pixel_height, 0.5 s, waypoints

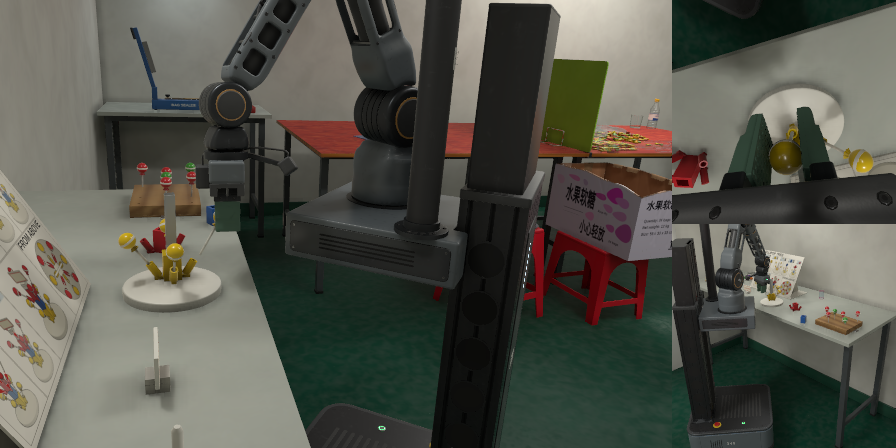R -164 278 876, 3 100 -8, 20 -9 -98, 25. Base. Camera 394, 1 30 95, 100 -5 0

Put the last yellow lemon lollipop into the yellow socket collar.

R222226106500501503498
